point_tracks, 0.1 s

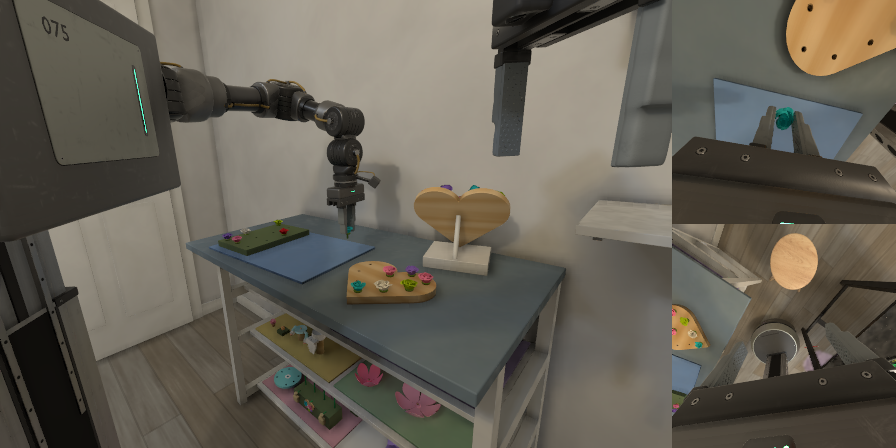R 153 -57 219, 5 97 26, 4 26 -97, 110. L 32 12 888, 4 97 26, -65 22 -73, 23. Camera 345, -5 -97 -26
0: (581.6, -65.3, 0.188)
1: (502.9, 141.1, 0.282)
2: (649.2, 142.1, 0.156)
10: (344.8, 184.8, 0.857)
11: (341.4, 228.9, 0.872)
12: (351.0, 225.4, 0.904)

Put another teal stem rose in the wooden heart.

0: (582.0, -65.4, 0.188)
1: (503.1, 141.2, 0.282)
2: (649.2, 142.4, 0.156)
10: (362.5, 187.6, 0.816)
11: (358.6, 233.8, 0.832)
12: (368.1, 230.0, 0.863)
